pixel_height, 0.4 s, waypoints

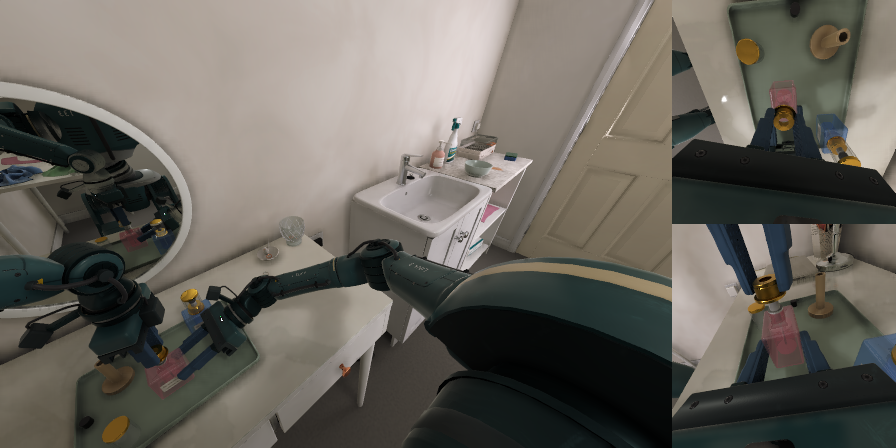R -320 505 244, -70 30 -64, -68 0 74, 44. L -338 430 227, 0 100 -1, -41 1 91, 27. Base. Camera 550, 0 55 84, 100 0 0

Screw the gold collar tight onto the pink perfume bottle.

R182361045499500500490 L154355104500476500474 B500500500
